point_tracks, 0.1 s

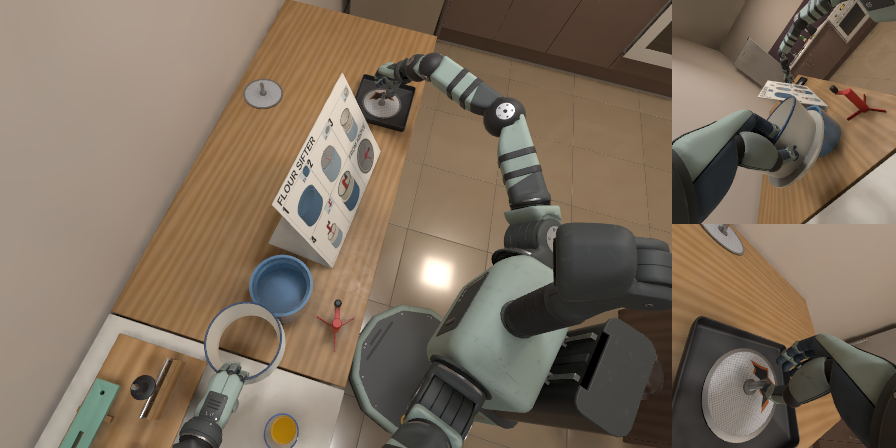R 153 -439 1178, -4 32 95, -55 -80 25, 31, tips 12 18 105, 18 61 105, 3 61 105, -11 62 102. L -178 292 688, 5 7 100, -27 96 -6, 0, tips 12 -34 104, 17 -44 105, 2 -42 104, -10 -42 102. Base. Camera 957, 5 -42 -91
0: (389.2, 59.8, 1.064)
1: (386.9, 93.0, 1.172)
2: (377.8, 81.9, 1.184)
3: (0.012, 0.018, 0.105)
4: (0.018, 0.061, 0.105)
5: (0.003, 0.061, 0.105)
6: (-0.011, 0.062, 0.102)
10: (217.4, 404.4, 0.568)
11: (239.2, 382.7, 0.687)
12: (242.3, 372.3, 0.689)
13: (0.012, -0.034, 0.104)
14: (0.017, -0.044, 0.105)
15: (0.002, -0.042, 0.104)
16: (-0.010, -0.042, 0.102)
base: (0.000, 0.000, 0.000)

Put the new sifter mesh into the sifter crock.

0: (389.2, 59.8, 1.064)
1: (386.9, 93.1, 1.171)
2: (377.7, 81.9, 1.184)
3: (0.013, 0.018, 0.104)
4: (0.018, 0.061, 0.104)
5: (0.003, 0.062, 0.105)
10: (217.2, 404.9, 0.568)
11: (239.1, 383.0, 0.687)
12: (242.1, 372.6, 0.688)
13: (0.009, -0.067, 0.084)
14: (0.015, -0.021, 0.092)
15: (0.005, -0.032, 0.097)
16: (-0.010, -0.037, 0.099)
base: (0.001, -0.018, 0.036)
